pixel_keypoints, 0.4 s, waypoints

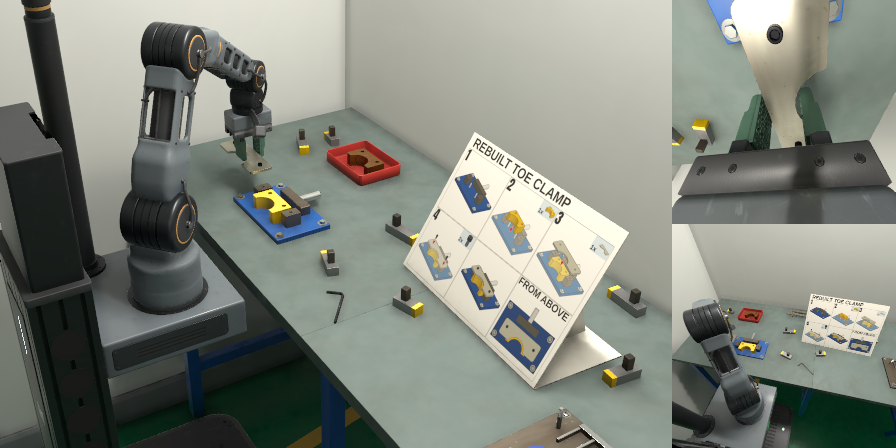R -199 -169 2023, 0 85 53, -86 27 -43, 33. Base. Camera 985, 0 -86 -51

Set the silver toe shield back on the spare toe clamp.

R429343459436415457427418464 B500500500
